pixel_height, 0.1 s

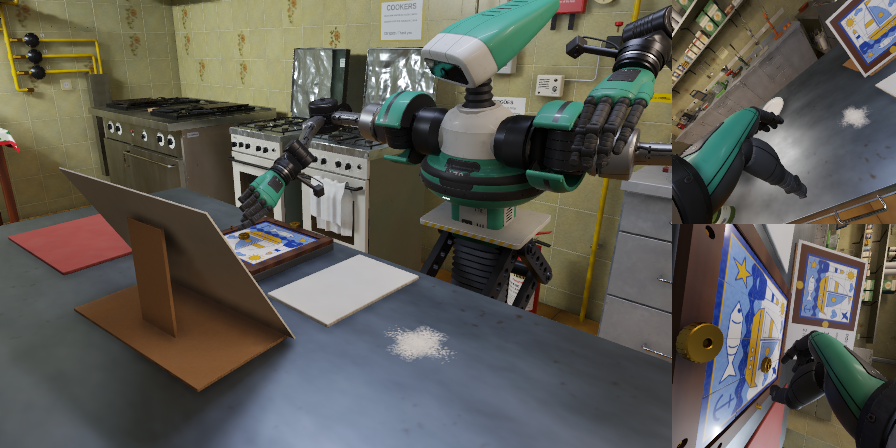R -224 400 1138, -74 67 -4, 5 0 -100, 24, tips 15 19 124, 15 73 125, 7 44 74, -10 40 65, -22 39 59. L 375 161 727, -11 99 -12, 68 16 72, 96, tips 15 12 123, 21 -106 124, 4 -106 125, -13 -107 122, -28 -104 102. Base. Camera 468, 0 34 94, 100 1 0

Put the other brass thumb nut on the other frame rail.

R244223065499511509502t500500501i499503500m500500501r500500501l500500500 L592158307 B500500500
